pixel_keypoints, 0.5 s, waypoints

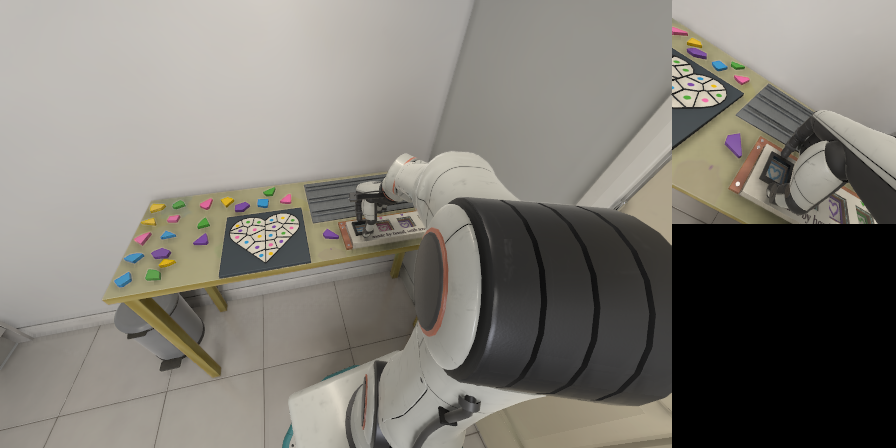R 86 0 796, -8 73 68, -20 -68 70, 32, tips 22 30 177, 21 103 179, 9 63 94, -14 59 84, -31 58 76. Base. Camera 603, 0 -72 -69

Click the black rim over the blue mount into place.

R530451493528507491522487500t500497500i500503500m500499505r500499504l500500503 B500500500
